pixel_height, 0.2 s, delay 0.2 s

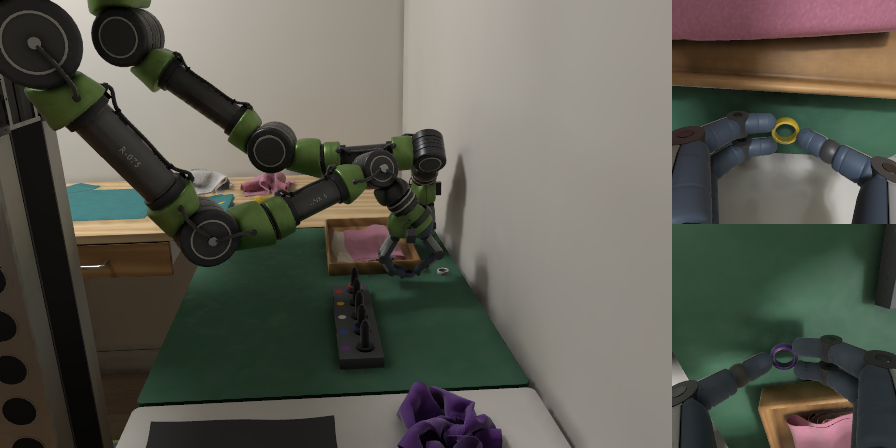R 138 489 1072, 0 100 0, -100 0 0, 17, tips 0 -19 129, 12 16 131, -12 15 130. L 203 489 1307, 3 100 0, -2 0 100, 16, tips 0 20 129, 12 -15 131, -12 -13 131. Base. Camera 509, -1 33 94, 100 2 0

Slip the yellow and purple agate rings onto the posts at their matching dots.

R408266039500500500485t500503499i500497499m500498499 L423227038500500500485t500497499i500504498m500501499 B500500500
